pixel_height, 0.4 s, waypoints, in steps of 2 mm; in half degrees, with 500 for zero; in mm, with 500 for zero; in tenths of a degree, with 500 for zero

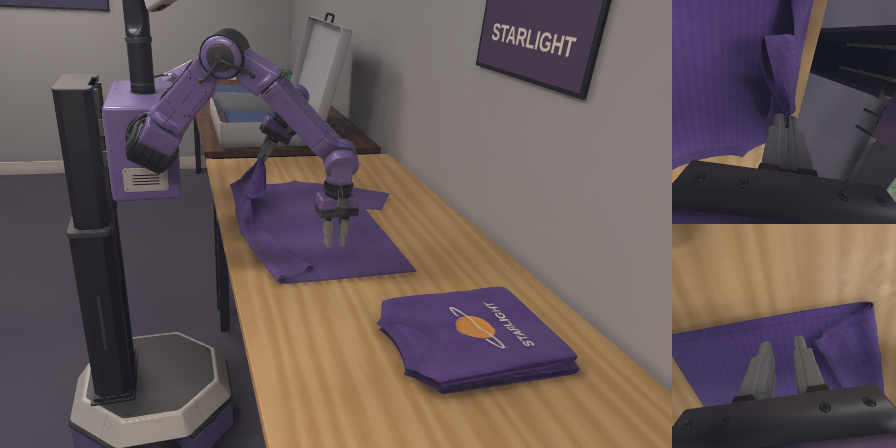R 33 591 1173, 0 100 0, -96 0 -28, 25. L -201 536 1624, -46 88 -13, -85 -48 -24, 3. Base. Camera 1494, 3 42 91, 100 -6 0

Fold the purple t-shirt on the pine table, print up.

L274167460499500507501 B500500500
